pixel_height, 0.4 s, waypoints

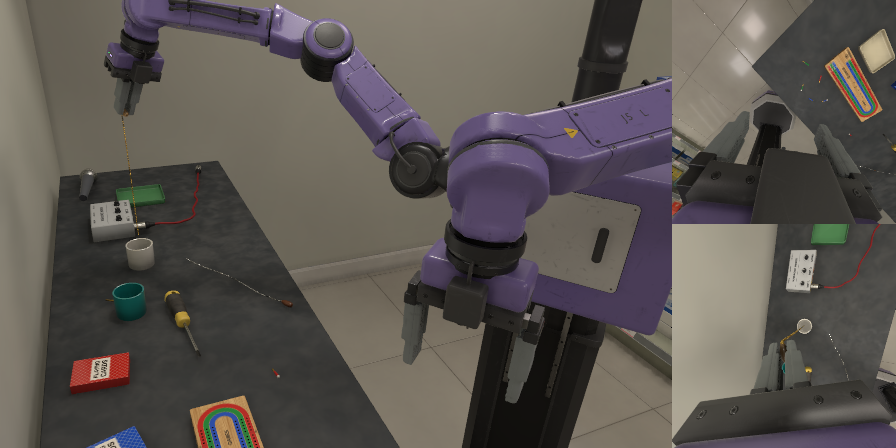R -417 298 1100, -36 92 12, 73 21 65, 11. L 139 365 427, 0 100 0, -88 0 48, 94. Base. Camera 683, 2 45 89, 100 -4 0

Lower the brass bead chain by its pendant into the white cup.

R125104385502500503489 L461364318 B500500500
